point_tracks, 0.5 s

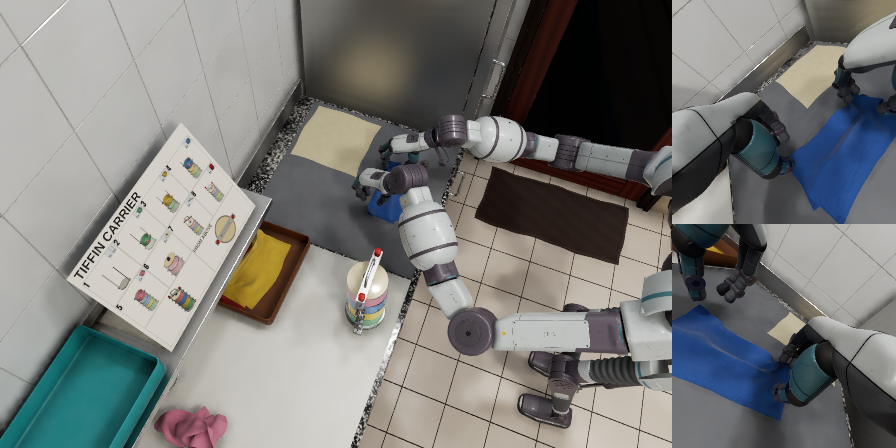R 203 -206 1850, -19 44 88, -95 -30 -5, 41, tips 21 27 153, 30 88 155, 6 88 155. L 119 -86 1734, 0 51 86, 81 50 -29, 30, tips 22 -33 154, 29 -83 155, 6 -84 155. Base. Camera 1519, 0 -51 -86
0: (404.9, 143.0, 1.744)
1: (402.7, 165.8, 1.851)
2: (385.9, 160.4, 1.848)
3: (0.021, 0.027, 0.153)
4: (0.030, 0.088, 0.155)
5: (0.006, 0.088, 0.155)
10: (374.6, 174.4, 1.631)
11: (378.7, 200.0, 1.727)
12: (365.7, 192.4, 1.742)
13: (0.022, -0.033, 0.154)
14: (0.029, -0.083, 0.155)
15: (0.006, -0.084, 0.155)
base: (0.000, 0.000, 0.000)

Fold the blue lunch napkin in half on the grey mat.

0: (404.6, 143.4, 1.748)
1: (402.5, 166.2, 1.855)
2: (385.7, 160.7, 1.852)
4: (0.030, 0.089, 0.155)
14: (0.029, -0.084, 0.155)
